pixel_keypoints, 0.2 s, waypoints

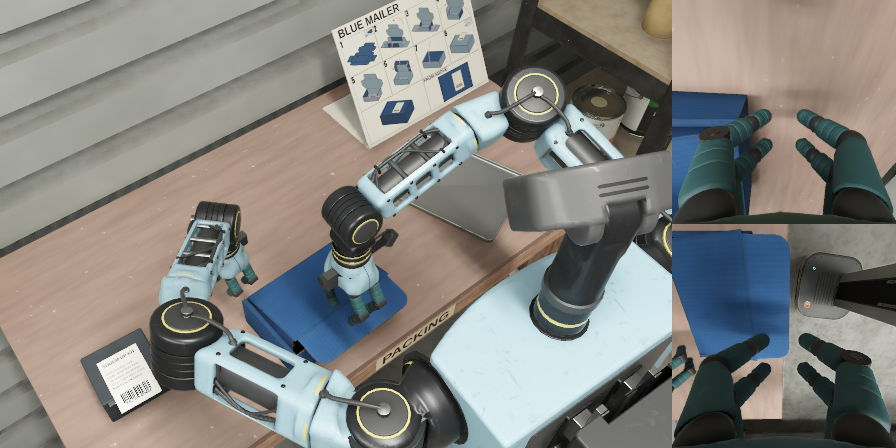R 26 133 1134, 1 65 76, 64 58 -50, 29, tips 18 -23 131, 19 23 131, -19 23 131, -19 -23 131. L -206 105 1330, -4 49 87, -71 -63 32, 26, tips 19 21 131, 19 -21 131, -19 -21 131, -19 21 131. Base. Camera 1193, 0 -63 -78

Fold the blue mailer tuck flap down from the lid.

R535583481525636482547666477t500499500i500500500m500500500r500500500 L417512531414552525426571524i500500500m500500500r500500500
